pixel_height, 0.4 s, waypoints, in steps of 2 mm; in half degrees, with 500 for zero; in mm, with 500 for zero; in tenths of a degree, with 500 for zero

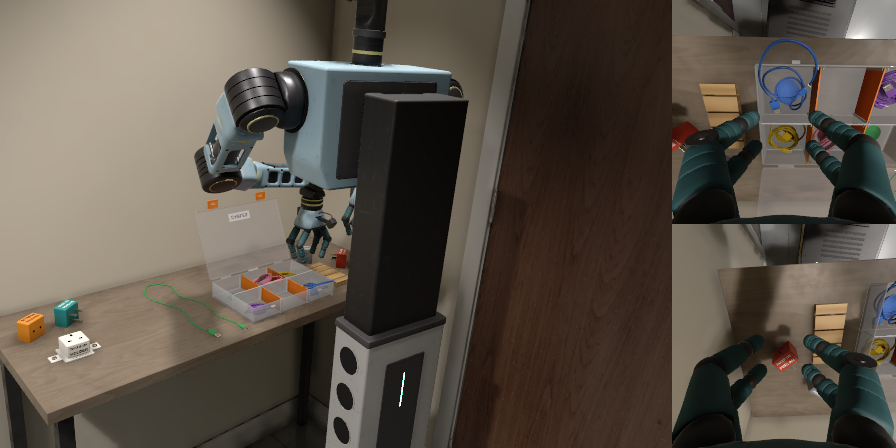R 119 569 1603, 0 100 0, -74 0 -67, 40, tips 19 -28 131, 19 28 131, -19 28 131, -19 -28 131. L -28 595 1458, 0 100 0, -71 -1 -70, 50, tips 19 33 131, 19 -33 131, -19 -33 131, -19 33 131. Base. Camera 1465, 3 33 95, 100 -8 0

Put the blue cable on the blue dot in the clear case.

R360230448500500500501t500500500i500500500m500500500r500500500 L309254435500482500477t500488500i500512500m500512500r500488500 B500500500
